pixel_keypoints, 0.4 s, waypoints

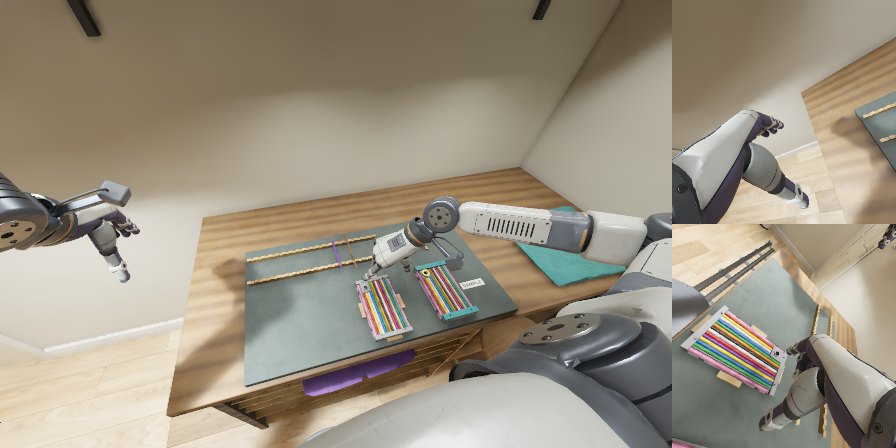R 134 131 646, 4 63 78, -98 18 -10, 71, tips 15 -12 123, 15 105 124, 6 43 74, -10 40 66, -21 40 59. L -391 51 456, 0 70 71, 42 65 -64, 96, tips 15 12 123, 21 -106 124, 4 -106 125, -13 -107 122, -28 -104 102. Base. Camera 1429, 0 -70 -71

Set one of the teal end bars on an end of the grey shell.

R587478663590518635561526624t500500500i500501500m500500500r500500500l499500499 L244466500
